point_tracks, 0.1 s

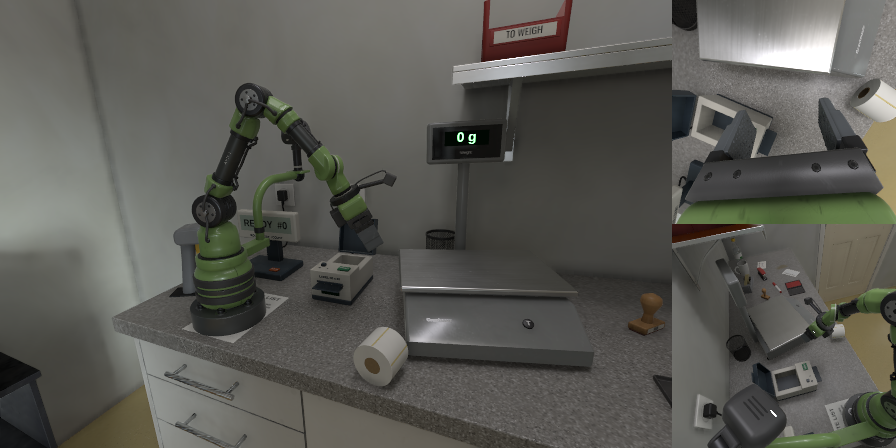R 74 28 738, 50 82 29, 12 27 -96, 78. Camera 419, -5 -97 -25
0: (341.4, 190.2, 0.704)
1: (363.4, 229.1, 0.785)
2: (372.8, 242.3, 0.692)

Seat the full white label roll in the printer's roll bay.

0: (339.8, 206.5, 0.650)
1: (371.0, 249.5, 0.713)
2: (368.5, 265.9, 0.619)
